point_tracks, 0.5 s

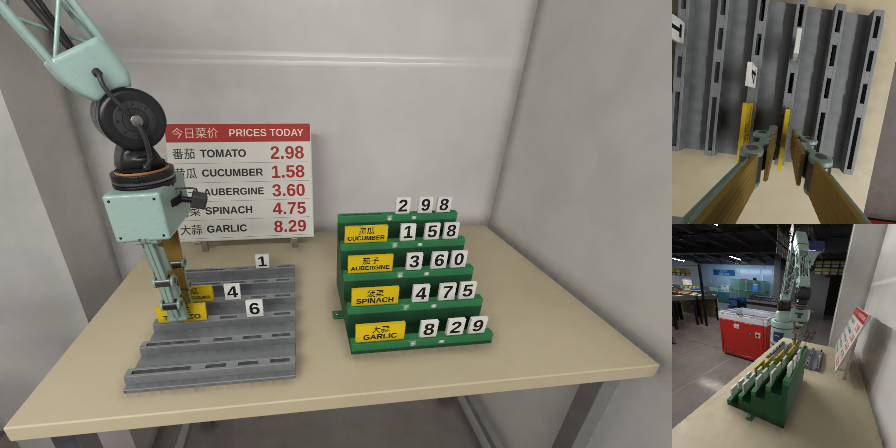R -297 151 626, 2 91 42, 12 41 -90, 22. Base. Camera 456, 1 -91 -41
0: (163.1, 247.3, 0.576)
1: (181.6, 296.0, 0.645)
2: (174.7, 310.0, 0.607)
base: (0.000, 0.000, 0.000)

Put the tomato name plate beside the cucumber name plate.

0: (163.1, 247.0, 0.576)
1: (179.8, 299.3, 0.635)
2: (176.6, 305.9, 0.617)
